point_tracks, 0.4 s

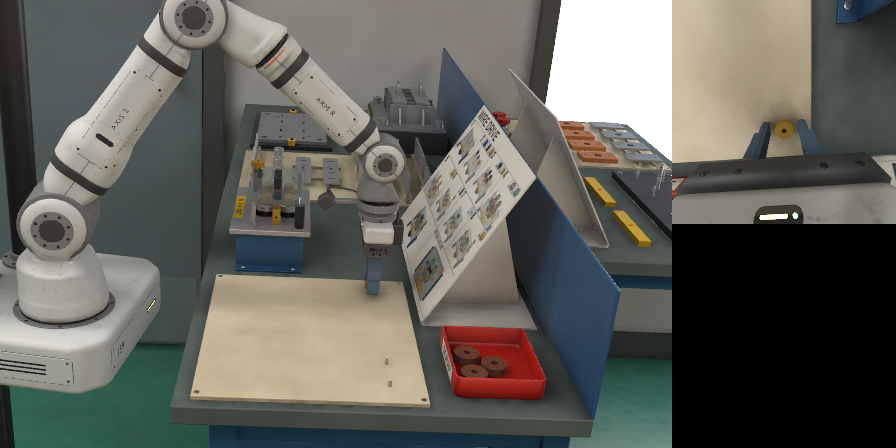R 62 99 1520, -6 93 37, -3 -37 93, 39. Base. Camera 685, 6 -92 -38
0: (376.2, 216.0, 1.476)
1: (372.1, 288.4, 1.493)
2: (369.7, 273.4, 1.548)
base: (0.000, 0.000, 0.000)

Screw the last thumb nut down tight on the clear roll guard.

0: (376.3, 216.1, 1.476)
1: (371.5, 283.7, 1.510)
2: (370.6, 278.1, 1.531)
